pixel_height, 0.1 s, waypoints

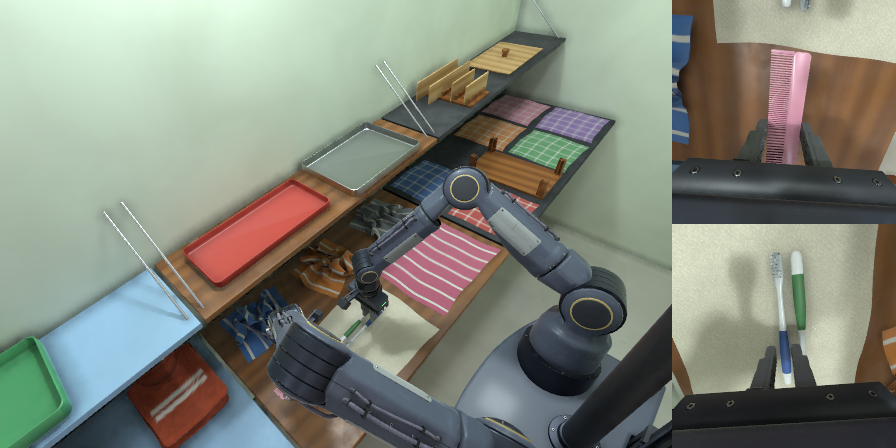R 5 966 621, 0 100 0, -72 0 70, 18. L -179 940 451, 0 100 0, 72 0 -69, 39. Base. Camera 1013, -7 69 73, 100 10 0

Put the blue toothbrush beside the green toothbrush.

R369310049500500500505 L304366073500500500496 B500500500
